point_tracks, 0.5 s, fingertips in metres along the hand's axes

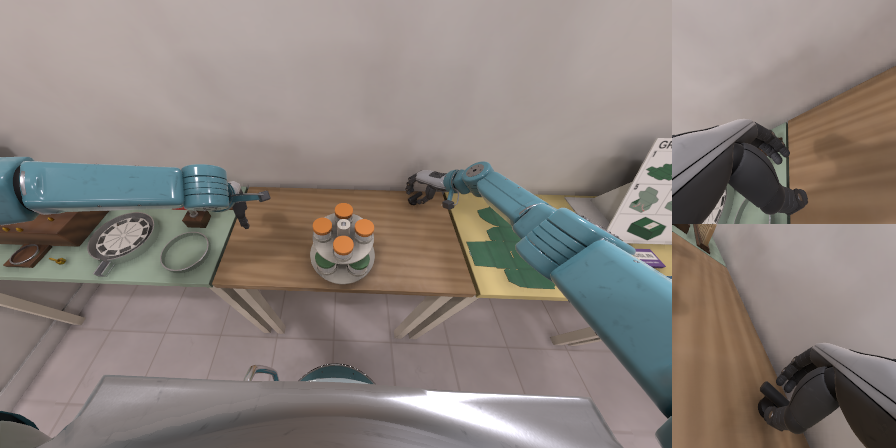R 270 -96 764, -12 45 88, -56 -76 31, 33, tips 15 23 124, 21 70 125, 4 71 125. L -244 -23 591, 0 60 80, 39 74 -55, 50, tips 15 -15 124, 21 -79 125, 4 -79 125. Base. Head 2 53. Camera 1372, 0 -60 -80
0: (431.9, 171.7, 0.658)
1: (419.5, 200.4, 0.756)
2: (409.1, 189.2, 0.772)
3 thumb: (0.015, 0.023, 0.124)
4 index: (0.021, 0.070, 0.125)
5 middle: (0.004, 0.071, 0.125)
10: (224.7, 180.0, 0.495)
11: (244.8, 224.1, 0.571)
12: (240.5, 205.2, 0.610)
13 thumb: (0.015, -0.015, 0.124)
14 index: (0.021, -0.079, 0.125)
15 middle: (0.004, -0.079, 0.125)
base: (0.000, 0.000, 0.000)
head: (0.037, 0.929)

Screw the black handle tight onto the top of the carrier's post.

0: (431.7, 172.0, 0.659)
1: (418.6, 199.7, 0.758)
2: (409.8, 190.3, 0.772)
3 thumb: (0.015, 0.027, 0.124)
4 index: (0.021, 0.065, 0.125)
5 middle: (0.004, 0.067, 0.125)
10: (224.8, 180.0, 0.495)
11: (244.3, 221.8, 0.576)
12: (241.0, 207.2, 0.605)
13 thumb: (0.015, -0.025, 0.124)
14 index: (0.021, -0.069, 0.125)
15 middle: (0.004, -0.069, 0.125)
